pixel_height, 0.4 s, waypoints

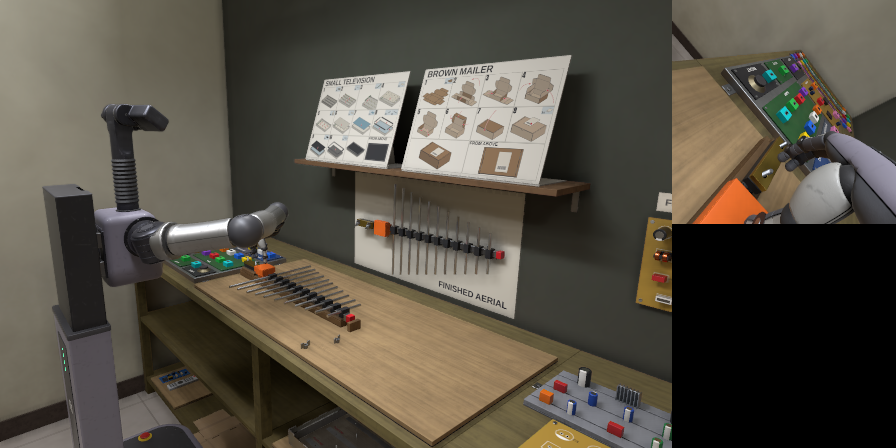R -265 474 1553, -2 100 2, -63 -3 77, 59, tips 13 5 105, 20 76 105, 5 76 105, -8 34 56. Base. Camera 572, 0 22 98, 100 0 0

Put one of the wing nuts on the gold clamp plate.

R258248131501500501503t500498499i500500500m500500500r500500500 B500500500
